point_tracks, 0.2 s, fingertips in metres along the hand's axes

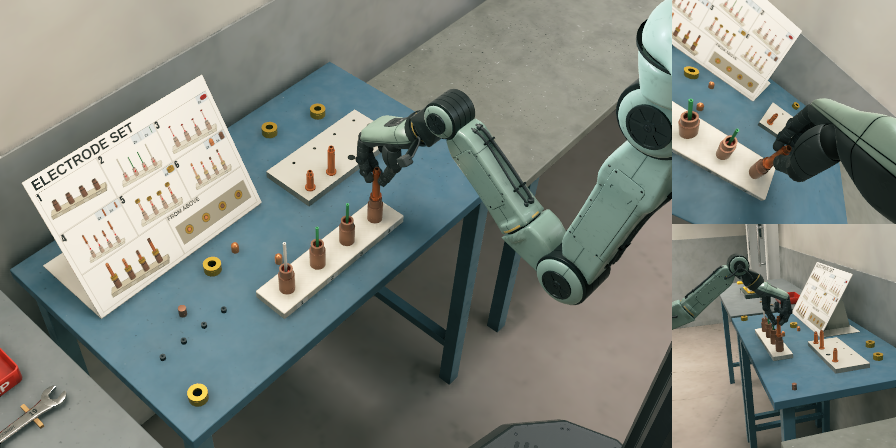R 83 -96 1795, -5 66 75, -73 -54 43, 4, tips 19 44 148, 32 67 150, 7 66 149, -14 52 67. Base. Camera 1402, 0 -68 -74
0: (382.5, 129.7, 1.705)
1: (381.5, 177.6, 1.790)
2: (372.6, 171.4, 1.800)
3 thumb: (0.019, 0.044, 0.148)
4 index: (0.032, 0.067, 0.150)
5 middle: (0.007, 0.066, 0.149)
6 ring: (-0.014, 0.052, 0.067)
base: (0.000, 0.000, 0.000)

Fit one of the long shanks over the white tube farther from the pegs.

0: (382.4, 131.5, 1.708)
1: (380.6, 178.6, 1.794)
2: (373.0, 173.4, 1.803)
3 thumb: (0.022, 0.059, 0.142)
4 index: (0.029, 0.057, 0.146)
5 middle: (0.008, 0.059, 0.146)
